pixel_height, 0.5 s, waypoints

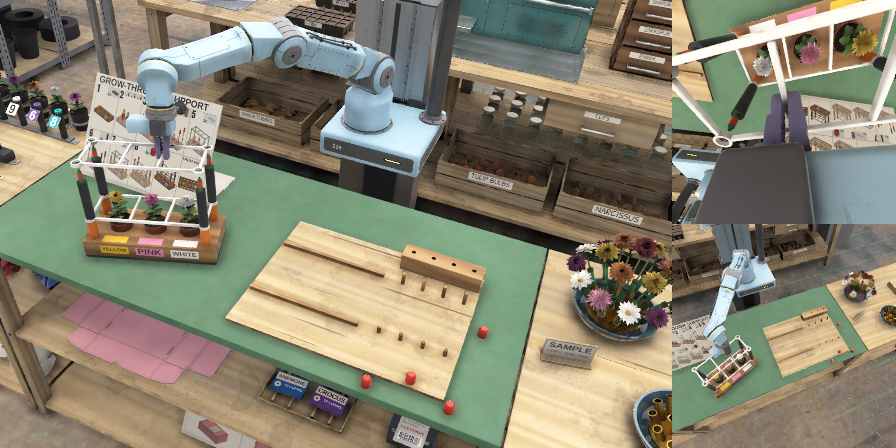R -363 791 1222, -1 98 -17, -100 0 4, 5. Base. Camera 1064, 3 63 78, 100 -5 0

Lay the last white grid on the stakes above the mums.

R165164242500500500495 B500500500
